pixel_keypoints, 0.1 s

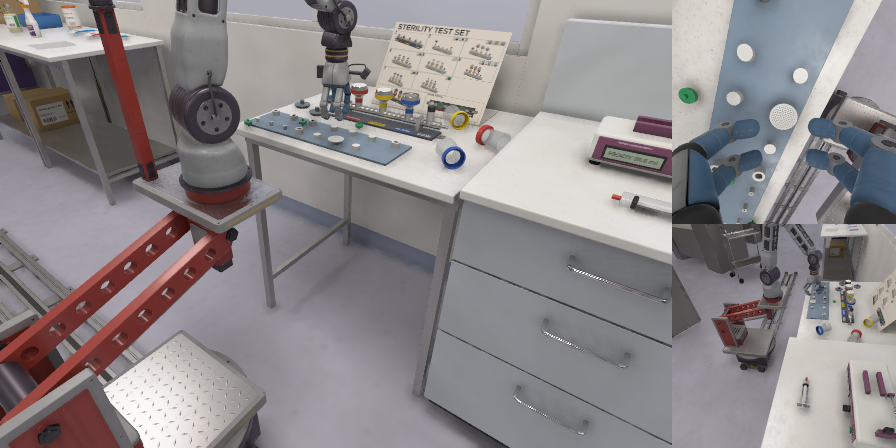R 0 -299 1122, -1 84 55, -24 53 -81, 47, tips 19 -31 131, 18 32 131, -18 31 131, -18 -32 131. Base. Camera 1316, 0 -83 -55

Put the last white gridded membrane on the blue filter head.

R500273501502333503496346497t500500500i500500500m500499500r500501500
